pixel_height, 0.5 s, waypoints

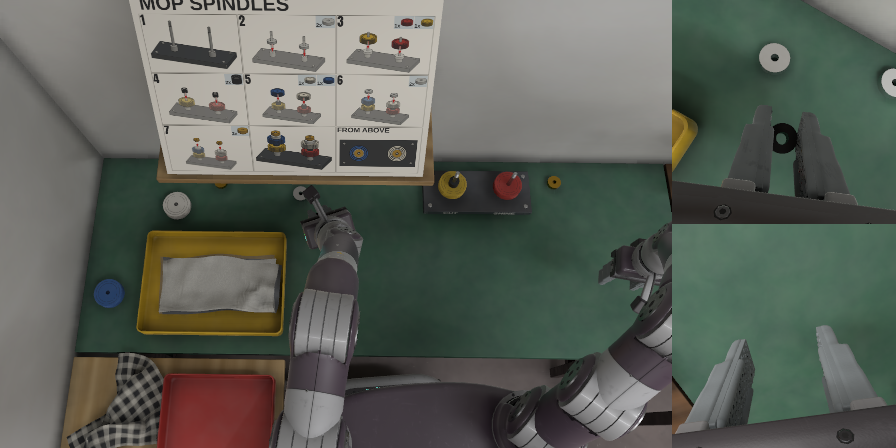R 543 1156 281, 0 100 -1, -98 0 19, 49. L -42 1209 434, -21 80 57, 94 1 34, 21. Base. Camera 1287, 0 95 32, 100 1 0

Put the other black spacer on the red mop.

R618278131500500500500 L415213087500531499479 B500500500
